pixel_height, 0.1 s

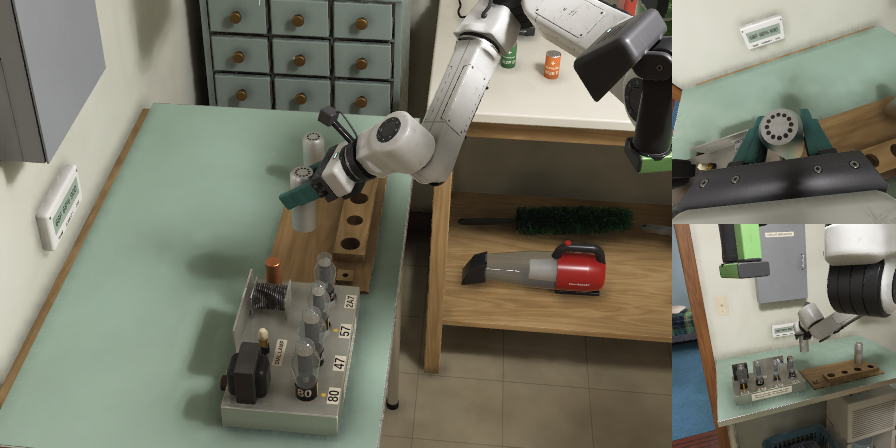R -81 1056 1453, -77 59 25, 30 -1 95, 46. Base. Camera 1270, -1 61 79, 100 1 0

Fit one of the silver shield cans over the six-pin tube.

R297198233500500500490 B500500500
